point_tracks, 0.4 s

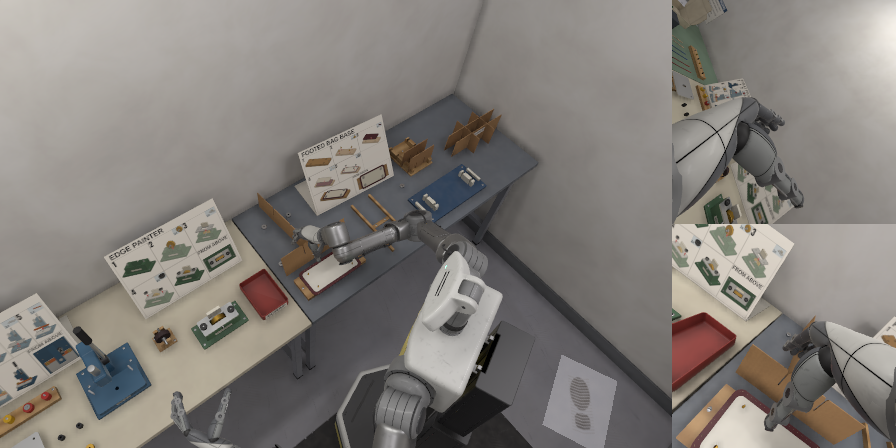R -114 100 1821, -14 60 79, -73 -60 33, 104, tips 9 -9 133, 25 110 136, 6 112 135, -11 112 131. L -331 425 1195, -8 -92 39, 100 -6 7, 104, tips 9 10 133, 25 -112 135, 7 -113 135, -11 -113 131. Base. Camera 1735, 4 -54 -84
0: (307.6, 230.7, 1.726)
1: (316.4, 259.6, 1.800)
2: (293.3, 239.3, 1.841)
3: (0.009, -0.009, 0.133)
4: (0.025, 0.110, 0.136)
5: (0.006, 0.112, 0.135)
6: (-0.011, 0.112, 0.131)
10: (200.2, 447.6, 1.148)
11: (226.8, 392.4, 1.199)
12: (176.2, 396.5, 1.191)
13: (0.009, 0.010, 0.133)
14: (0.025, -0.112, 0.135)
15: (0.007, -0.113, 0.135)
16: (-0.011, -0.113, 0.131)
base: (0.000, 0.000, 0.000)

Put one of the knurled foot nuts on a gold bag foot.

0: (307.5, 231.0, 1.725)
1: (316.4, 259.9, 1.799)
2: (293.2, 239.6, 1.840)
3: (0.009, -0.010, 0.134)
4: (0.025, 0.111, 0.135)
10: (200.2, 448.1, 1.148)
11: (226.7, 392.8, 1.199)
12: (176.1, 397.0, 1.190)
base: (0.038, -0.042, 0.102)
